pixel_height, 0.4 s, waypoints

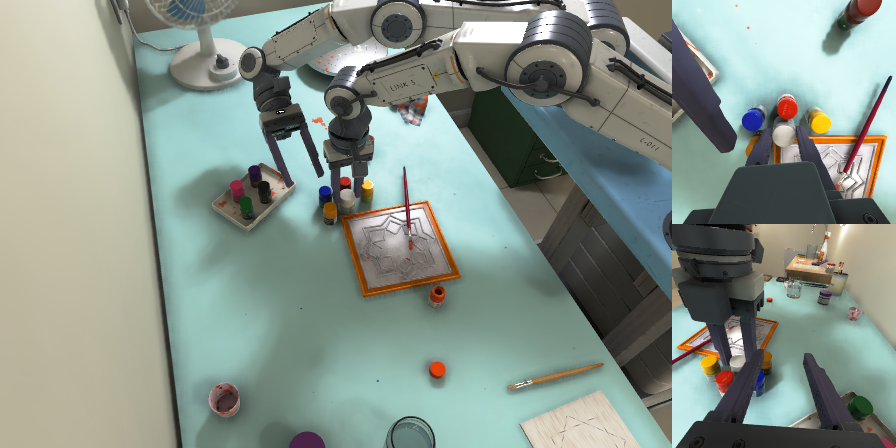R -59 697 640, 37 38 -85, -91 -1 -40, 52. L 24 747 636, 0 100 0, 95 0 30, 32. Camera 793, 0 80 60, 100 0 0

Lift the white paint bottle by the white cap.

R307181095500497499500 L347182080500513500468
